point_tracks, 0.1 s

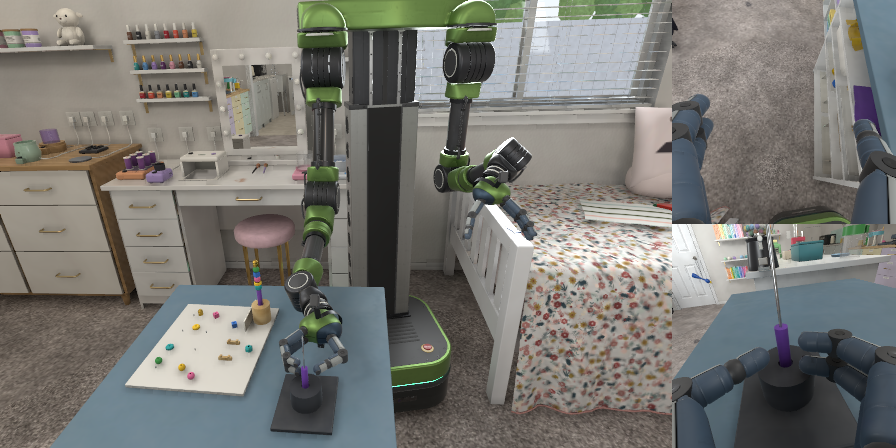R -56 274 729, -21 49 -85, -98 -6 21, 23, tips 0 -21 129, 12 20 130, -12 20 131. L 392 22 946, -1 90 -44, -100 1 5, 126, tips 0 75 145, 12 -74 147, -12 -74 147. Camera 1333, -3 -91 -40
0: (320.5, 324.8, 0.830)
1: (316.2, 372.3, 0.724)
2: (293.8, 369.1, 0.733)
3: (0.000, -0.021, 0.129)
4: (0.012, 0.020, 0.130)
5: (-0.012, 0.020, 0.131)
10: (489.8, 189.3, 0.999)
11: (467.0, 232.5, 0.950)
12: (528.9, 231.8, 0.942)
13: (0.000, 0.075, 0.145)
14: (0.012, -0.074, 0.147)
15: (-0.012, -0.074, 0.147)

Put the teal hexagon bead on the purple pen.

0: (319.8, 311.5, 0.854)
1: (313.2, 357.4, 0.751)
2: (292.2, 353.5, 0.761)
3: (0.000, -0.020, 0.129)
5: (-0.012, 0.019, 0.131)
10: (489.6, 189.2, 0.999)
11: (466.9, 232.3, 0.950)
12: (528.8, 231.6, 0.942)
